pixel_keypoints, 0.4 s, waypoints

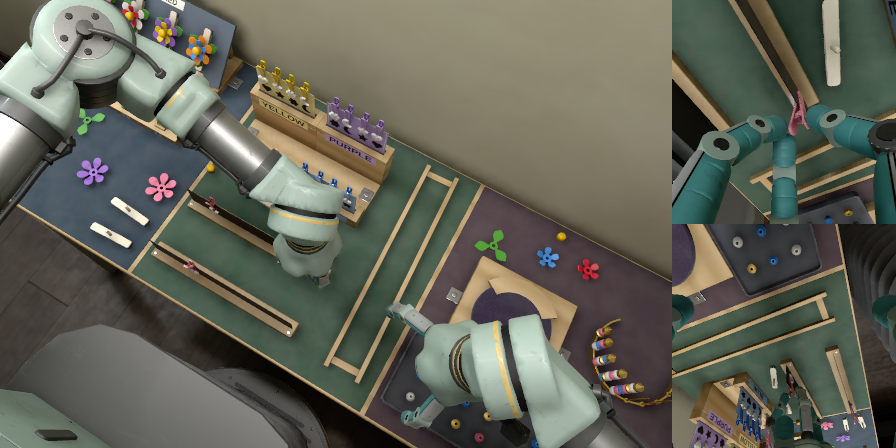R 120 173 685, -14 22 97, -98 9 -16, 135, tips 0 -76 146, 65 37 147, -65 38 146. L -42 65 842, -3 35 94, 50 -81 32, 12, tips 0 27 147, 6 -3 148, -8 -4 147. Base. Camera 897, 3 -36 -93

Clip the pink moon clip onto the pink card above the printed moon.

R626705500650688500532713499t500500500i500500500m500500500 L471523499478545500466574498t500473488i470517473m530516474 B501500500
